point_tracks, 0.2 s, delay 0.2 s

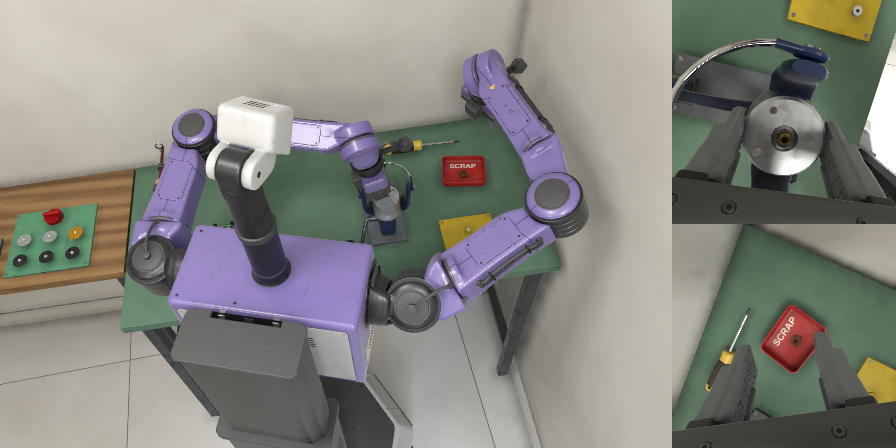R 342 -249 1427, 22 25 94, 68 65 -33, 50. L 113 -61 1406, 34 50 79, 17 80 -58, 63. Base. Camera 1281, -9 -57 -82
0: (483.8, 91.5, 1.314)
1: (472.0, 106.0, 1.438)
2: (495.3, 124.2, 1.415)
10: (369.0, 165.9, 1.311)
11: (389.0, 210.6, 1.382)
12: (381.0, 182.3, 1.430)
base: (0.000, 0.000, 0.000)

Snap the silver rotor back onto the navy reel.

0: (483.6, 91.3, 1.313)
1: (471.9, 105.8, 1.438)
2: (495.1, 124.0, 1.415)
10: (368.9, 164.8, 1.310)
11: (389.1, 211.7, 1.377)
12: (380.2, 180.2, 1.432)
